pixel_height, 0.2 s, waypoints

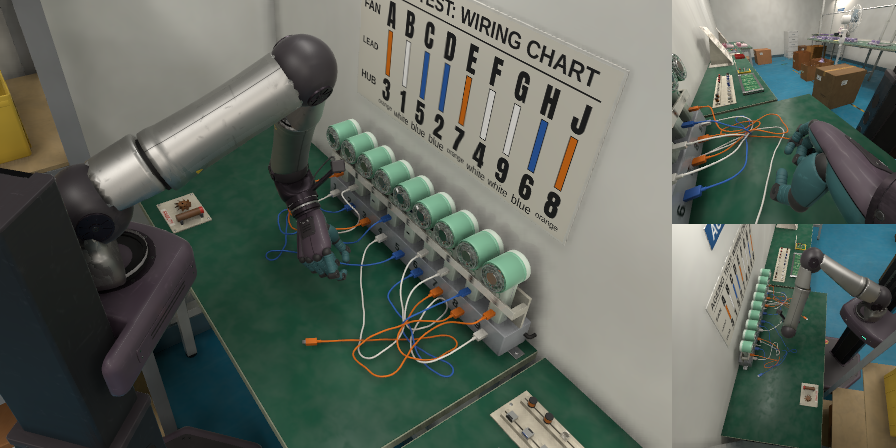R 33 819 803, 60 79 -12, -14 -4 -99, 12, tips 17 28 106, 18 66 107, 6 43 74, -10 40 66, -21 39 59. Base. Camera 901, 1 66 75, 100 -1 0

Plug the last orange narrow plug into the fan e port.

R328280093502549504502t500499501i500501500m500500500r500500500l500500500 B500500500
